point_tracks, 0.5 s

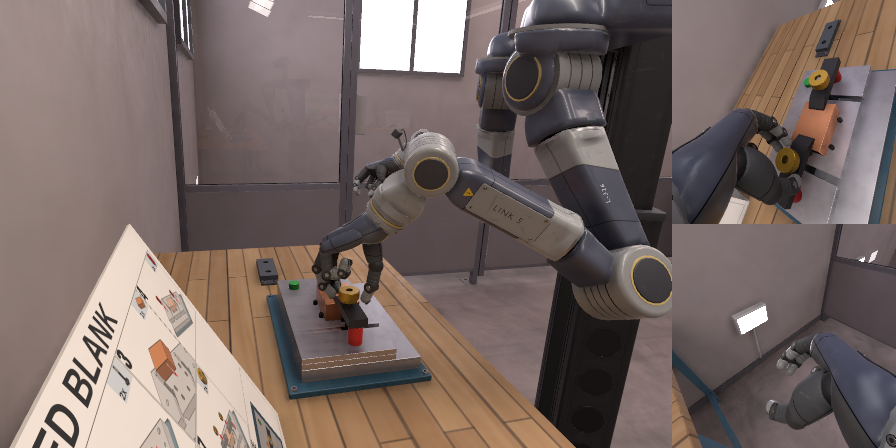R 90 -103 1397, -47 86 -20, -69 -22 69, 42, tips 15 18 124, 24 75 125, 6 75 125, -10 40 66, -21 39 59. L 21 103 679, -2 96 27, 89 15 -44, 38, tips 15 -21 124, 24 -73 125, 6 -74 125, -10 -41 63, -22 -40 58. Base. Camera 1212, 3 -96 -27
0: (380.4, 159.0, 1.422)
1: (370.7, 192.1, 1.376)
2: (356.3, 188.9, 1.419)
3: (0.015, 0.018, 0.124)
4: (0.024, 0.075, 0.125)
5: (0.006, 0.075, 0.125)
6: (-0.010, 0.040, 0.066)
7: (-0.021, 0.039, 0.059)
10: (351.4, 214.6, 0.647)
11: (365.9, 294.2, 0.666)
12: (332.2, 286.2, 0.692)
13: (0.015, -0.021, 0.124)
14: (0.024, -0.073, 0.125)
15: (0.006, -0.074, 0.125)
16: (-0.010, -0.041, 0.063)
17: (-0.022, -0.040, 0.058)
base: (0.000, 0.000, 0.000)

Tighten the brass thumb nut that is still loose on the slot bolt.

4: (0.023, 0.076, 0.125)
6: (-0.010, 0.040, 0.065)
7: (-0.022, 0.039, 0.059)
10: (350.6, 213.8, 0.646)
11: (363.5, 285.7, 0.693)
12: (332.3, 293.4, 0.664)
13: (0.015, -0.020, 0.124)
16: (-0.010, -0.040, 0.065)
17: (-0.021, -0.040, 0.059)
